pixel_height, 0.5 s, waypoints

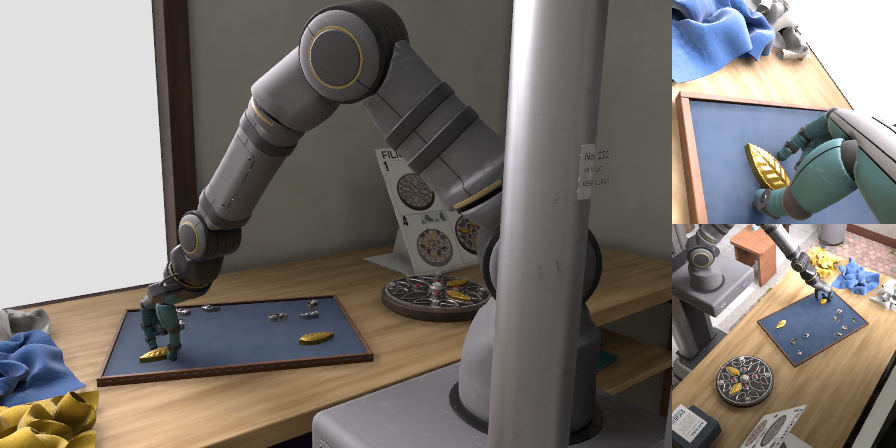R -252 352 794, -1 100 1, -75 -2 66, 21, tips 13 16 104, 13 63 105, 5 37 62. Base. Camera 373, 0 21 98, 100 0 0

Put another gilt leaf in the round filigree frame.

R162348020500500500492t500506500i500493500m500500500 B500500500
